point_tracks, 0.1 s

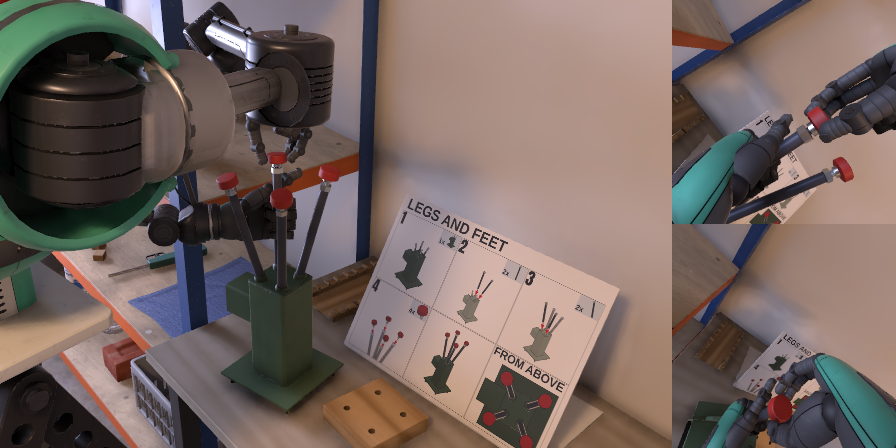R -94 -110 1246, 0 96 30, 87 -14 47, 31, tips 14 23 125, 24 69 125, 7 69 125, -10 40 58, -22 40 53. L -50 -19 1239, 87 10 -48, -49 24 -84, 0, tips 64 -98 78, 23 -43 56, 5 -45 53, -12 -44 53, -28 -41 61. Base. Camera 897, 1 -88 -48
0: (274.0, 76.3, 1.210)
1: (260.8, 154.9, 1.234)
2: (290.0, 151.7, 1.258)
3: (0.014, 0.023, 0.125)
4: (0.024, 0.069, 0.125)
5: (0.007, 0.069, 0.125)
6: (-0.010, 0.040, 0.058)
7: (-0.022, 0.040, 0.053)
10: (240.9, 204.2, 1.297)
11: (299.8, 212.4, 1.231)
12: (306.5, 209.5, 1.248)
13: (0.064, -0.098, 0.078)
14: (0.023, -0.043, 0.056)
15: (0.005, -0.045, 0.053)
16: (-0.012, -0.044, 0.053)
17: (-0.028, -0.041, 0.061)
base: (0.000, 0.000, 0.000)

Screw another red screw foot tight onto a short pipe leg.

0: (273.4, 76.6, 1.209)
1: (258.9, 155.5, 1.231)
2: (290.8, 151.9, 1.258)
3: (0.014, 0.022, 0.125)
4: (0.024, 0.071, 0.125)
5: (0.007, 0.072, 0.125)
6: (-0.010, 0.040, 0.059)
7: (-0.021, 0.040, 0.054)
10: (239.8, 203.9, 1.295)
11: (299.3, 213.8, 1.230)
12: (305.9, 210.8, 1.247)
13: (0.065, -0.095, 0.080)
14: (0.023, -0.045, 0.056)
15: (0.005, -0.047, 0.053)
16: (-0.012, -0.045, 0.051)
17: (-0.028, -0.042, 0.060)
